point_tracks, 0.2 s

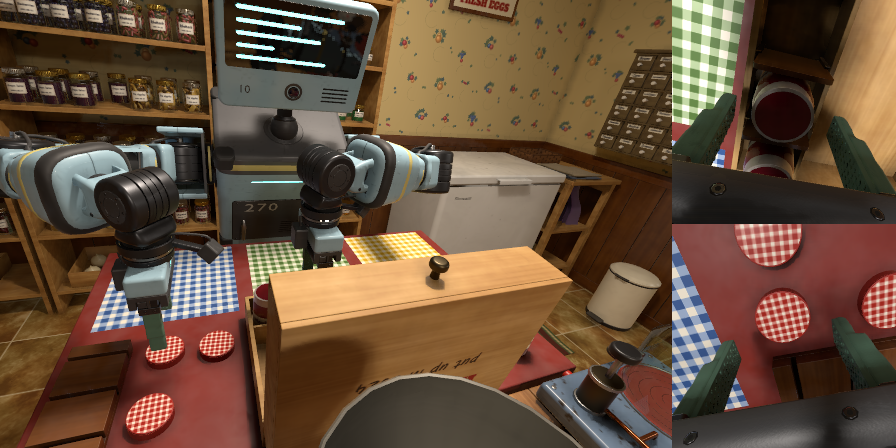R -273 152 505, -10 89 45, 33 46 -83, 76. L -41 101 595, -12 88 45, 33 46 -82, 76. Base. Camera 468, 11 -89 -45
0: (148.7, 255.4, 0.451)
1: (163.8, 300.0, 0.544)
2: (156.7, 343.5, 0.465)
10: (319.2, 220.1, 0.541)
11: (320.5, 294.7, 0.556)
12: (306.3, 263.2, 0.634)
base: (0.000, 0.000, 0.000)

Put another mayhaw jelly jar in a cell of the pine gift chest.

0: (148.7, 255.2, 0.451)
1: (163.9, 299.8, 0.544)
2: (156.8, 343.3, 0.465)
10: (334.5, 209.2, 0.537)
11: (335.4, 284.5, 0.552)
12: (319.2, 254.1, 0.631)
